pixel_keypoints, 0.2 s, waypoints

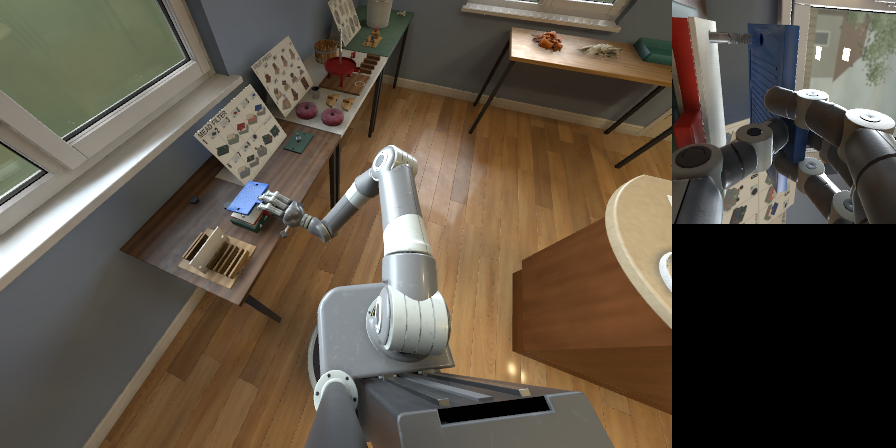R -294 -89 915, -91 -42 1, 19 -44 -88, 5, tips 0 -8 174, 30 -6 172, 0 21 180, -30 2 176. Base. Camera 1605, 0 -51 -86

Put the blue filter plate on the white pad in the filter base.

R454486508428468498427467510t500518491i500501500m500465483r500500499 B500500500
